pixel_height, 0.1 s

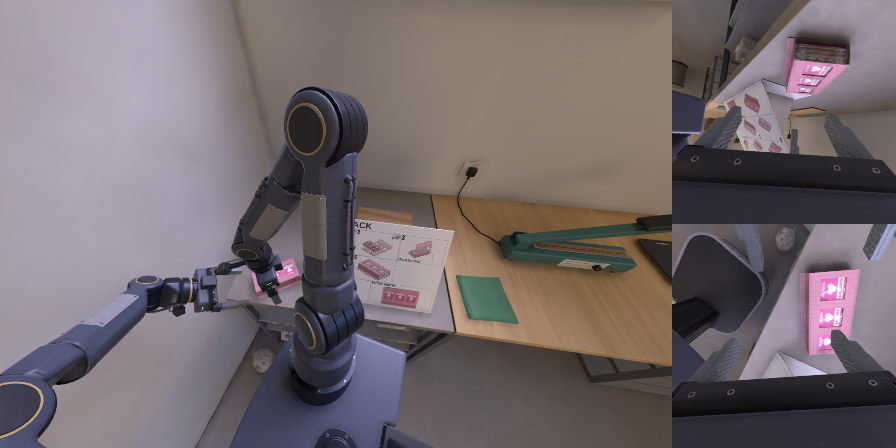R -191 636 290, 0 100 0, -42 0 91, 110. L -290 651 285, 75 57 34, -41 0 91, 100. Base. Head -70 51. Camera 777, 0 77 63, 100 0 0

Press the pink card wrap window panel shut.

done
